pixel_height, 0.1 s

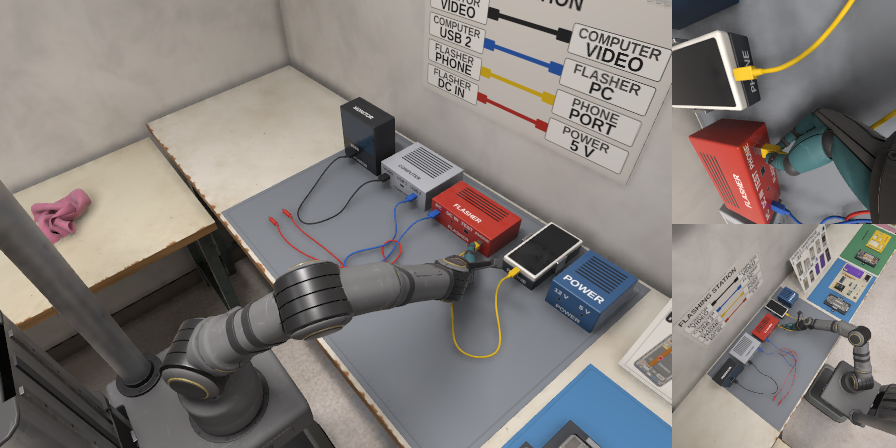R 213 763 654, 34 6 94, 8 99 -9, 3, tips 17 27 104, 13 48 106, 6 38 52. Base. Camera 796, -7 70 71, 99 11 0

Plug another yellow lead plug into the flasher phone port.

R469250032500500500497t500508497i501492497m500500501
